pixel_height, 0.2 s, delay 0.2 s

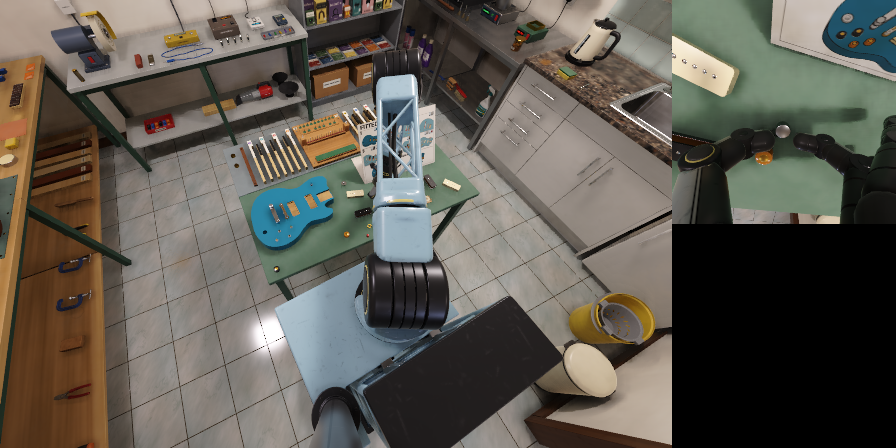R 229 1095 788, 3 100 2, 84 -3 55, 21, tips 0 -23 158, 30 125 157, 0 22 160, -30 122 159. Camera 1117, 0 87 49, 100 0 0

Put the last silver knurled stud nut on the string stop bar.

R380194016500500500501t500500500m500500500r500503497
